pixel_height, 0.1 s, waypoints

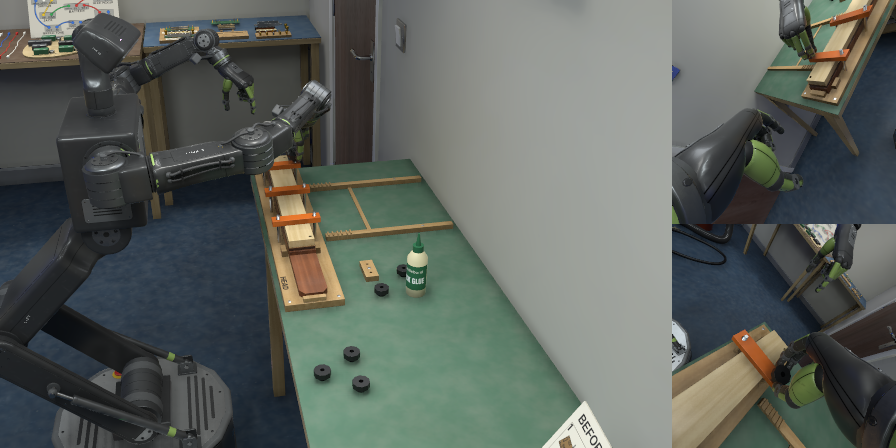R -117 808 1857, 1 100 0, -51 0 86, 23, tips 14 28 124, 23 66 125, 6 66 124, -10 43 56, -22 41 51. L -294 765 2107, 1 100 0, -93 0 37, 49, tips 15 -3 125, 15 -90 126, 6 -44 74, -10 -40 66, -21 -39 60. Base. Camera 916, 0 48 87, 100 0 0

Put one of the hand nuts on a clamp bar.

R294154106499501501485t502521493i499491498m500489496r500500500l500500501 L239107151500500500501t500500500i500499500m500500499r500500500l500500500 B500501500
